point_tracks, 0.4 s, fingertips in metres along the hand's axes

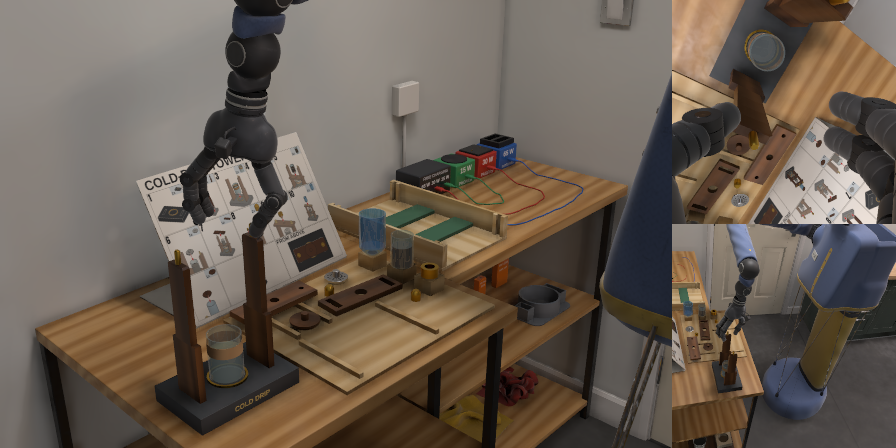R -164 -11 1243, -18 88 44, -93 -30 20, 68, tips 0 -46 176, 15 44 178, -15 44 178. Camera 1560, -2 -92 -39
0: (239.0, 144.7, 1.189)
1: (254.9, 224.4, 1.234)
2: (203.5, 207.8, 1.251)
3 thumb: (0.000, -0.046, 0.176)
4 index: (0.015, 0.044, 0.178)
5 middle: (-0.015, 0.044, 0.178)

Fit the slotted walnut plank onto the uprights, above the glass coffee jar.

0: (280.5, 136.2, 1.272)
1: (296.0, 212.3, 1.309)
2: (249.5, 196.7, 1.338)
3 thumb: (0.000, -0.045, 0.176)
5 middle: (-0.015, 0.045, 0.178)
